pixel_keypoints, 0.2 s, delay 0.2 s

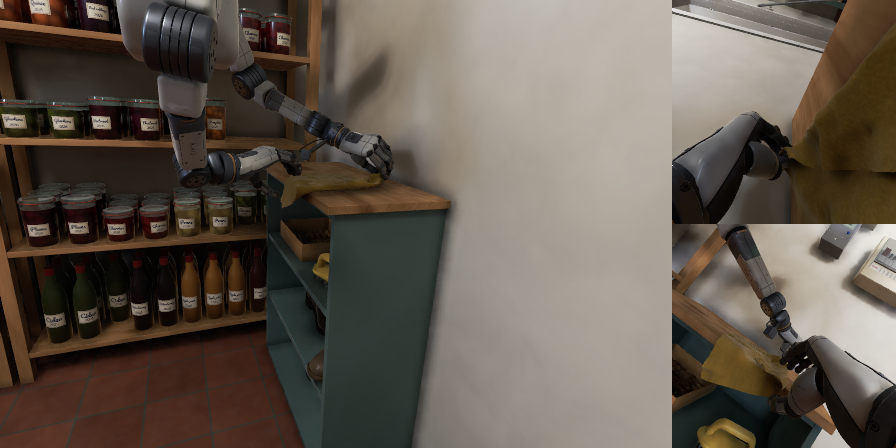R -125 -99 850, 52 49 70, 52 -83 20, 50, tips 15 14 124, 21 79 126, 4 79 125, -12 80 121, -28 82 109. L 123 -130 956, 64 68 36, -52 5 85, 0, tips 16 -42 123, 21 -56 125, 4 -55 124, -12 -51 122, -28 -53 109. Camera 982, 6 -96 -29

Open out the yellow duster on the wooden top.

R416380534441446530458409531t500500500i500500500m500500500r500500500 L516372514543426504548424495t500494498i500506498m500501500r500500500l500500500
